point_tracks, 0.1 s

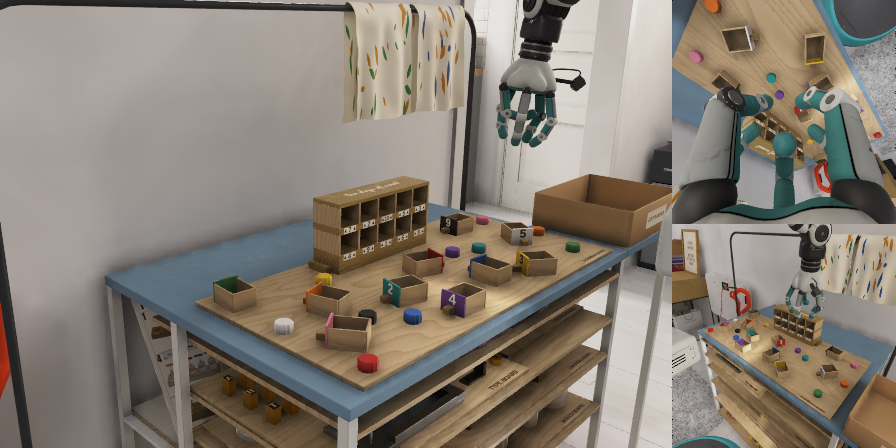R 357 -175 1325, -15 95 29, -77 7 -64, 48, tips 0 -34 146, 33 -11 147, 24 33 147, 13 -17 93, -39 -13 147. Base. Camera 487, 1 -96 -30
0: (529.4, 73.7, 1.290)
1: (525.4, 135.1, 1.346)
2: (505.0, 134.7, 1.303)
3: (0.000, -0.034, 0.146)
4: (0.033, -0.011, 0.147)
5: (0.024, 0.033, 0.147)
6: (0.013, -0.017, 0.093)
7: (-0.039, -0.013, 0.147)
base: (0.000, 0.000, 0.000)

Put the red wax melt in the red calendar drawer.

0: (501.9, 83.8, 1.289)
1: (495.1, 144.9, 1.345)
2: (469.2, 141.1, 1.312)
3: (0.000, -0.035, 0.147)
5: (0.024, 0.033, 0.146)
